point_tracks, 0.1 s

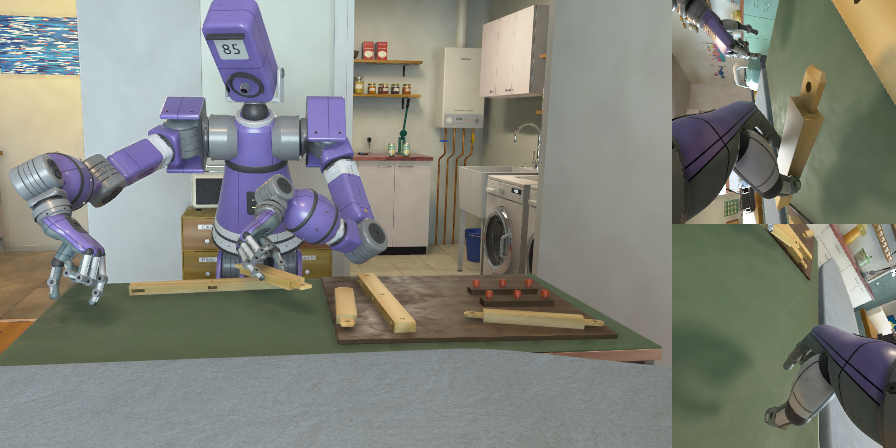R -462 125 1107, -15 98 -9, 98 14 -14, 38, tips 15 11 124, 15 84 126, 6 43 74, -10 40 66. L -136 99 1273, 46 76 -46, 78 -10 62, 21, tips 15 -20 124, 15 -67 125, 6 -44 63, -10 -42 56. Base. Camera 1243, 1 -99 -17
0: (86.3, 226.6, 1.118)
1: (58.4, 291.0, 1.111)
2: (88.6, 296.0, 1.103)
3: (0.015, 0.011, 0.124)
4: (0.015, 0.084, 0.126)
5: (0.006, 0.043, 0.074)
6: (-0.010, 0.040, 0.066)
10: (244.4, 226.8, 1.327)
11: (276.3, 270.4, 1.285)
12: (259.3, 273.4, 1.260)
13: (0.015, -0.020, 0.124)
14: (0.015, -0.067, 0.125)
15: (0.006, -0.044, 0.063)
16: (-0.010, -0.042, 0.056)
base: (0.000, 0.000, 0.000)

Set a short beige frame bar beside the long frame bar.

0: (86.3, 226.6, 1.118)
1: (58.5, 291.0, 1.111)
2: (88.6, 296.0, 1.103)
5: (0.006, 0.043, 0.075)
10: (222.6, 227.1, 1.316)
11: (247.6, 272.3, 1.263)
12: (235.6, 274.0, 1.249)
13: (0.016, -0.037, 0.120)
14: (0.017, -0.050, 0.120)
16: (-0.010, -0.041, 0.057)
